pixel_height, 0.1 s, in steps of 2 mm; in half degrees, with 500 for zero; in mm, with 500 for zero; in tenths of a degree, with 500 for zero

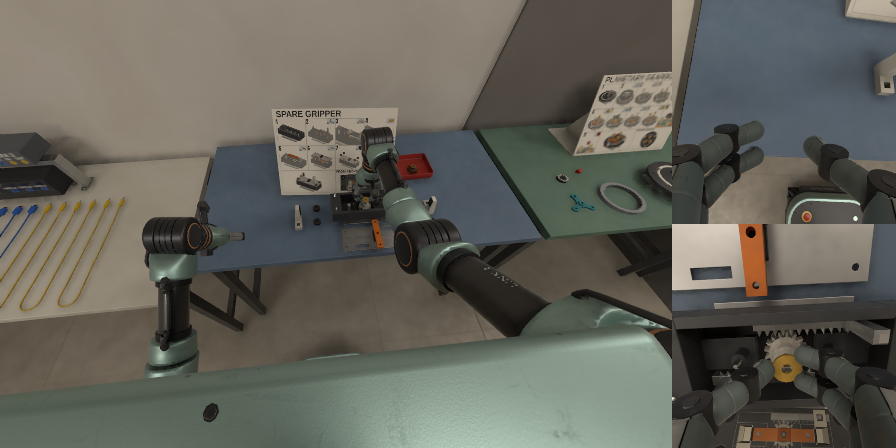R 106 647 525, 0 100 1, -99 0 -11, 15, tips 0 -16 145, 12 16 146, -12 15 147. L -300 582 330, -5 88 48, 100 0 10, 31, tips 0 24 145, 12 -24 146, -12 -24 146. Base. Camera 1530, 0 84 54, 100 0 0

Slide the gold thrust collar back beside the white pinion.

R366198440499500500485t500504499i500496499m500496499 L226238474500500500501t500500500i500500500m500500500 B500500500
